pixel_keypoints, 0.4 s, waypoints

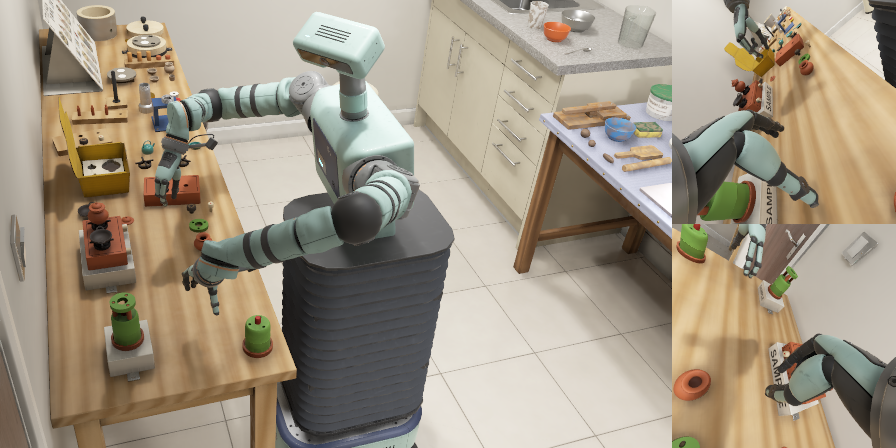R -402 -61 1760, -7 80 60, -42 52 -74, 12, tips 13 22 105, 13 57 106, 5 36 62. L -282 157 1550, -6 80 60, 64 49 -59, 81, tips 13 10 103, 18 -89 104, 3 -90 105. Base. Camera 1164, 7 -80 -59

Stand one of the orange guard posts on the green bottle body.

R330396501337456499331464502t500500500i500500500m500500500 L365542500380628500355589500 B502376503
